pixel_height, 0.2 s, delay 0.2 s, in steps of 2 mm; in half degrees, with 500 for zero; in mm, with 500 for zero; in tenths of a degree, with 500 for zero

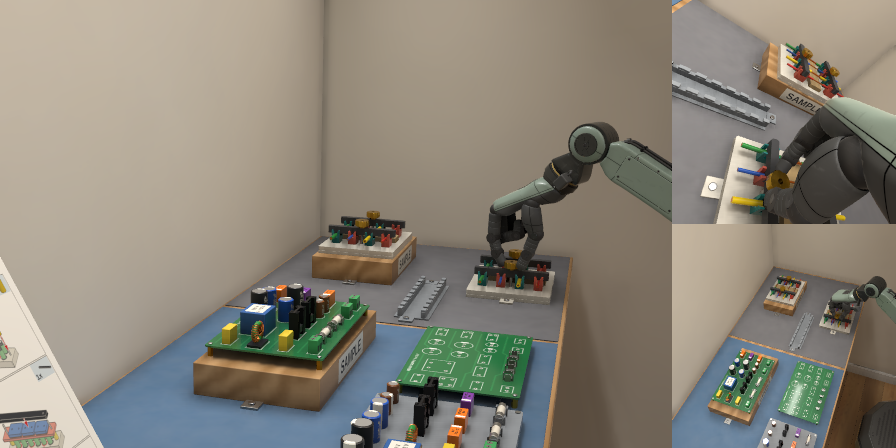R 333 403 1608, -2 100 2, -81 -3 59, 9, tips 20 36 148, 22 74 150, 9 54 76, -14 52 68. Base. Camera 1320, 0 21 98, 100 -2 0

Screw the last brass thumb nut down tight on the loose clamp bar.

R511258458500531500491t513531488i504472488m500500500r500500500 B500500500
